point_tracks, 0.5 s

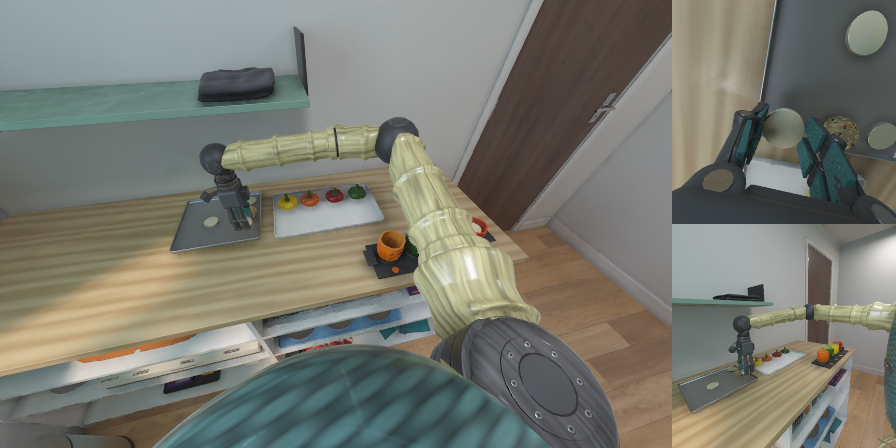R -323 -15 778, 0 69 72, -15 -71 68, 49. Base. Head -29 45. Camera 1437, 0 -70 -71
0: (230.4, 191.1, 0.691)
1: (240.6, 225.8, 0.754)
2: (243.2, 211.7, 0.802)
base: (0.000, 0.000, 0.000)
head: (-0.509, 0.792)

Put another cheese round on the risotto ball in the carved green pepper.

0: (279.7, 185.5, 0.703)
1: (285.9, 219.6, 0.767)
2: (285.9, 207.3, 0.811)
